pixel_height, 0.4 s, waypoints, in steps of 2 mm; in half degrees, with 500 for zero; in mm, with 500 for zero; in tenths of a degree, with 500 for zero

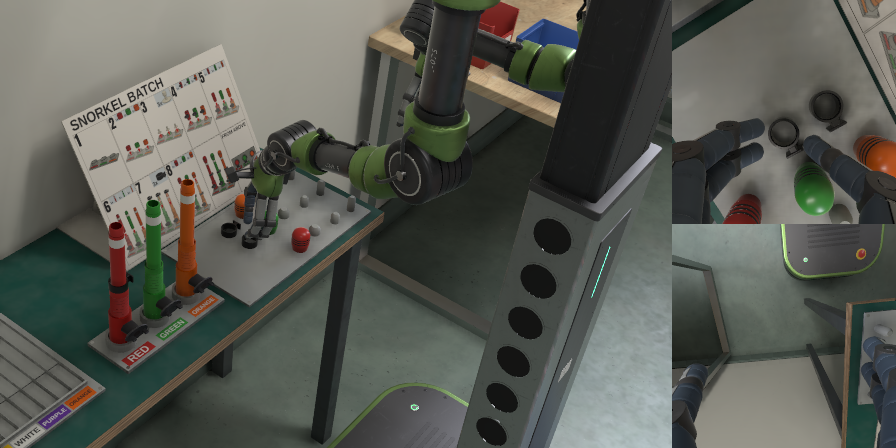R 296 1038 1737, 0 100 -1, -60 0 -80, 126, tips 0 -75 146, 12 74 147, -12 74 147. L -40 1172 1470, -20 97 -11, -32 4 94, 33, tips 0 25 145, 12 -25 146, -12 -24 147. Base. Camera 1984, 6 62 79, 99 -10 0

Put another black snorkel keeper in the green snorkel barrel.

R424108473i500500500m500500500 L250230398500500501504t500502500i500498500m500498500 B500500500
